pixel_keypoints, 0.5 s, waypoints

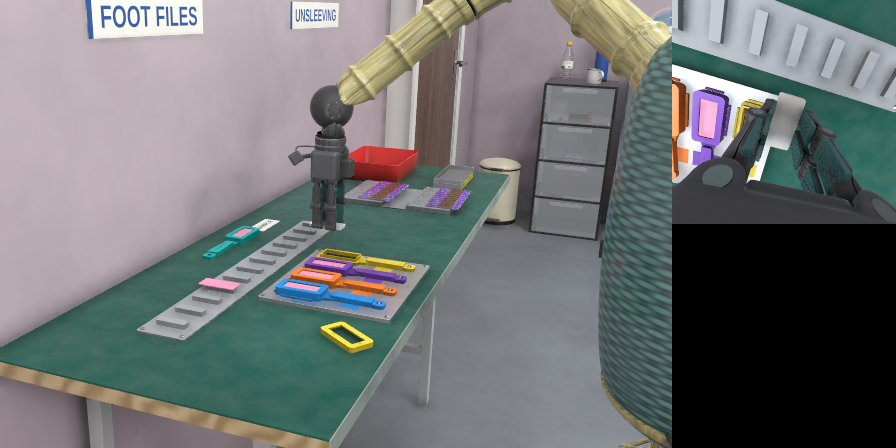R -17 -13 1498, -4 95 30, 35 -27 90, 30. Camera 503, 3 -96 -29

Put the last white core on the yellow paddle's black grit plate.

R497426469492516471499508468
